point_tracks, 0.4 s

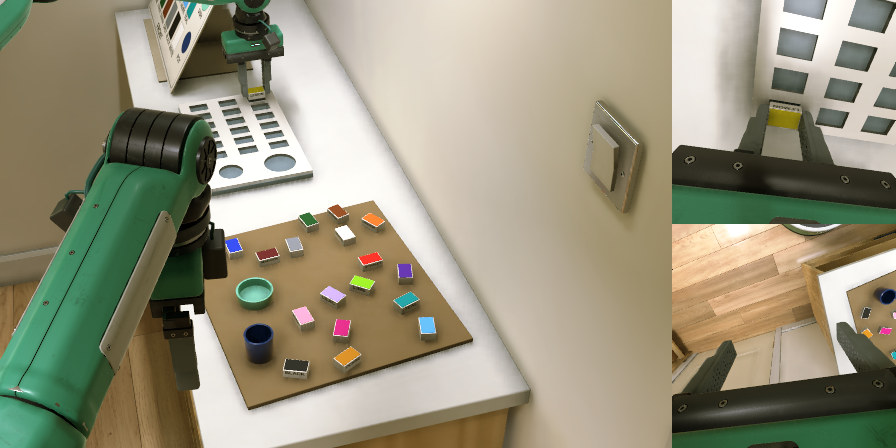R -145 105 912, 1 79 62, -13 -61 78, 110. L -159 -268 1849, 0 79 62, -95 19 -24, 33. Camera 974, -1 -79 -62
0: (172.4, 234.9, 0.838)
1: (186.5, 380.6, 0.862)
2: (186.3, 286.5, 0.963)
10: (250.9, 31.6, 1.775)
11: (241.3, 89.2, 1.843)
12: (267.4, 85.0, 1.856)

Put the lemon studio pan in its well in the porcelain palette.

0: (172.1, 235.0, 0.838)
1: (186.3, 380.7, 0.861)
2: (186.1, 286.5, 0.963)
10: (251.5, 35.6, 1.781)
11: (244.0, 92.5, 1.850)
12: (266.0, 89.0, 1.860)
